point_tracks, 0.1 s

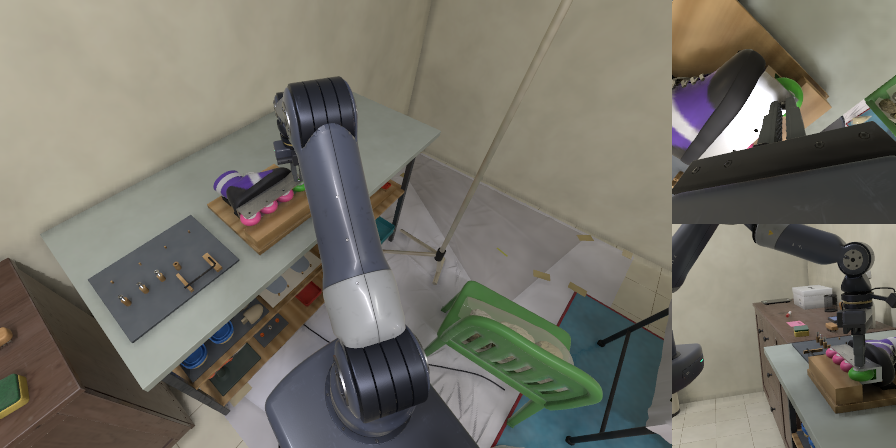R -112 -142 912, -1 63 78, 96 -22 19, 8. Base. Camera 720, 1 -63 -78
0: (293.6, 141.6, 0.819)
1: (292.8, 176.1, 0.909)
2: (302.1, 174.3, 0.915)
base: (0.000, 0.000, 0.000)

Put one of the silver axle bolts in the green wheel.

0: (293.4, 142.0, 0.819)
1: (294.0, 175.3, 0.913)
2: (300.6, 175.8, 0.912)
